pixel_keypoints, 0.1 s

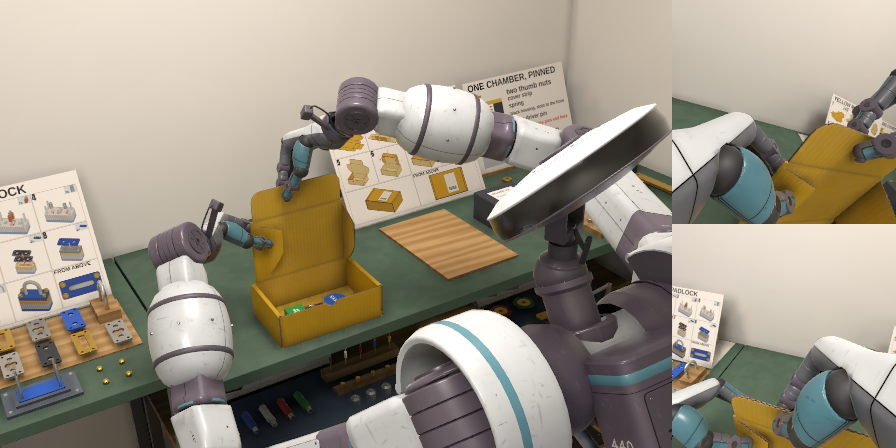R -104 -69 1698, -34 91 25, -45 -39 81, 0, tips 21 47 153, 25 64 154, 7 65 155. L -151 35 1721, 80 24 55, 44 38 -81, 3, tips 22 -47 151, 30 -70 152, 6 -71 153. Base. Camera 1849, -5 -89 -45

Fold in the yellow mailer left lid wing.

R468373504451457503447452503t501527489i503480491m499490495 L375503501428526503425521500t502485495i500508498m500503499 B500500500
